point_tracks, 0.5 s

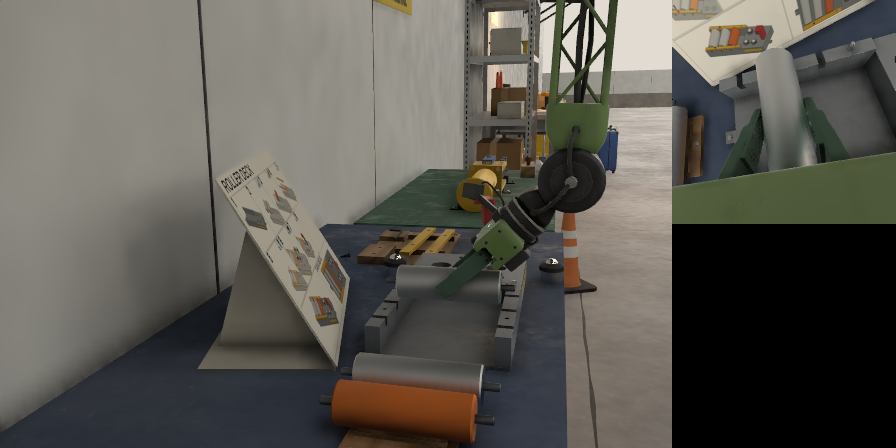R 162 94 1017, -67 65 36, 31 -21 93, 48. Base. Camera 384, -3 -98 -21
0: (503.6, 234.2, 0.973)
1: (439.3, 292.6, 0.985)
2: (446.6, 279.3, 1.049)
base: (0.000, 0.000, 0.000)

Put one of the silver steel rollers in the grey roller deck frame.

0: (503.3, 238.8, 0.974)
1: (439.6, 296.0, 0.990)
2: (445.8, 284.4, 1.045)
